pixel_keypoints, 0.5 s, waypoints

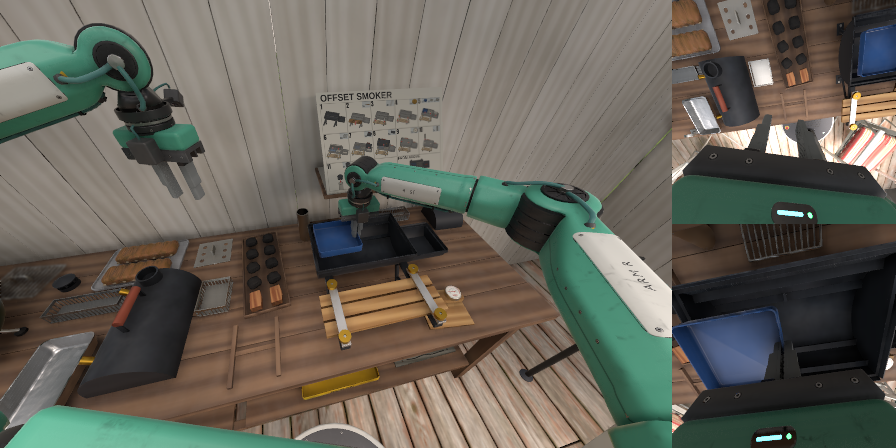R 64 27 709, -1 75 66, 97 -14 18, 2. L -290 -63 435, 0 75 66, 99 8 -9, 36. Base. Head 6 41. Camera 681, 0 -75 -66

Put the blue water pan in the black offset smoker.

R520494575516534569519533566 L318355501 B500500500 E500500
